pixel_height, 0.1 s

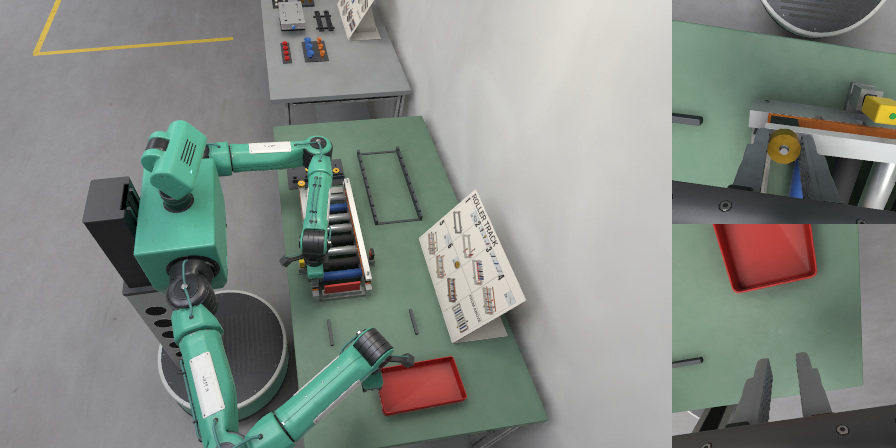R 113 1158 374, 0 100 0, 15 0 -99, 22. L -31 1248 726, 0 100 0, -11 0 99, 27. Base. Camera 1350, 2 80 61, 100 -3 0

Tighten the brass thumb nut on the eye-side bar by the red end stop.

R364377192 L314277101500523500473
